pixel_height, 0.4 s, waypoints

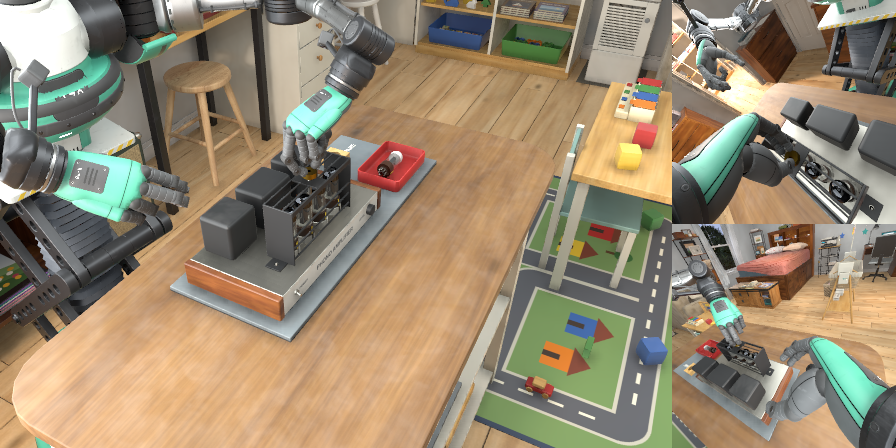R -251 469 702, 24 70 67, 94 0 -33, 65, tips 15 7 124, 24 87 125, 6 87 125, -10 40 66, -22 39 60. L -48 537 878, 0 100 0, 86 0 52, 11, tips 15 -34 123, 23 -58 125, 6 -61 124, -10 -43 58, -22 -41 53. Base. Camera 738, 0 60 80, 100 0 0

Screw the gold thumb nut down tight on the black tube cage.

R153188270500500500501t500500500i500501500m500500500r500500500l500500500 L307165198500494500521t500510501i500489501m500491501r500503508l500501506 B500500500
